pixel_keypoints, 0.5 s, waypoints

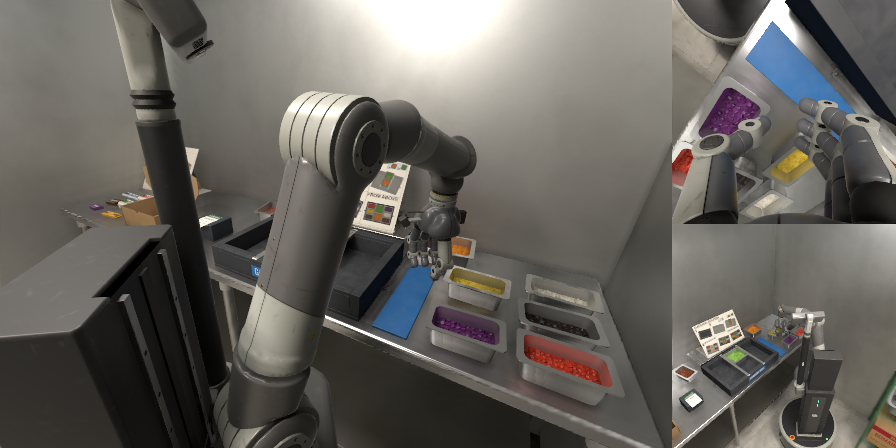R 244 107 775, -2 89 46, -16 -45 88, 34, tips 0 -30 176, 30 27 178, 0 28 178, -30 27 178. Base. Camera 572, 1 -92 -40

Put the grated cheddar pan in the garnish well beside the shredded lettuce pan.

R599498502597570497587550506t500499500i500500500m500500500r500500500 B501500556
